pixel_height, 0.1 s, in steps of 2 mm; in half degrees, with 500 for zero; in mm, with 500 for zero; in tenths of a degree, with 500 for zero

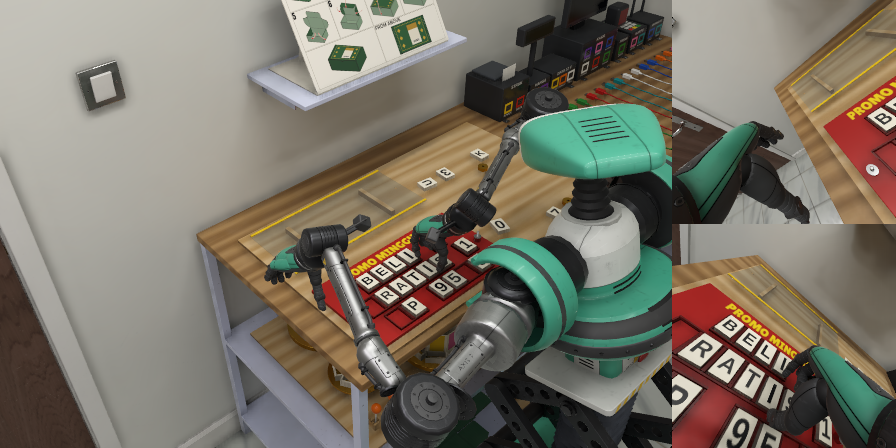R 161 1005 1140, 0 100 0, -64 0 77, 34, tips 15 13 124, 15 80 126, 6 44 67, -10 41 59, -22 40 54. L -107 917 964, 0 100 -1, 64 -1 -77, 96, tips 15 12 123, 21 -106 124, 4 -106 125, -13 -107 122, -28 -104 102. Base. Camera 1898, -3 62 79, 100 5 0

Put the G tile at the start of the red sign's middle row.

R433245454500498500501t501500500i500501500m500500506r500500503l500499503 L302288491 B500500500
